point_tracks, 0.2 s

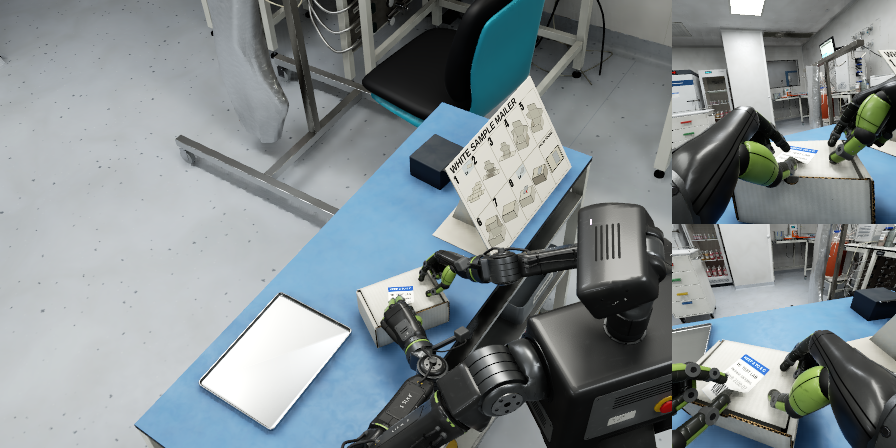R 216 144 1886, -54 65 53, -34 -74 58, 17, tips 16 24 124, 15 69 125, 7 43 74, -10 40 66, -21 39 59. L 163 190 1840, 10 -20 97, 66 75 8, 3, tips 15 -34 125, 16 -60 126, 7 -44 74, -10 -40 67, -21 -39 59. Base. Camera 1593, -11 -67 -73
0: (457.0, 251.5, 1.823)
1: (428.6, 289.6, 1.876)
2: (422.4, 277.4, 1.897)
3: (0.016, 0.024, 0.124)
4: (0.015, 0.069, 0.125)
5: (0.007, 0.043, 0.074)
6: (-0.010, 0.040, 0.066)
7: (-0.021, 0.039, 0.059)
10: (404.2, 320.9, 1.723)
11: (408.5, 308.2, 1.841)
12: (401.9, 300.8, 1.839)
13: (0.015, -0.034, 0.125)
14: (0.016, -0.060, 0.126)
15: (0.007, -0.044, 0.074)
16: (-0.010, -0.040, 0.067)
17: (-0.021, -0.039, 0.059)
base: (0.000, 0.000, 0.000)

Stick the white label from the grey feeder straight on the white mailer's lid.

0: (457.0, 255.0, 1.830)
1: (430.1, 294.6, 1.881)
2: (422.2, 279.0, 1.908)
3: (0.004, 0.013, 0.124)
5: (0.007, 0.044, 0.073)
10: (404.7, 323.4, 1.724)
11: (408.0, 308.5, 1.842)
12: (400.2, 302.4, 1.840)
13: (0.015, -0.034, 0.124)
14: (0.015, -0.060, 0.126)
16: (-0.010, -0.041, 0.066)
17: (-0.021, -0.040, 0.059)
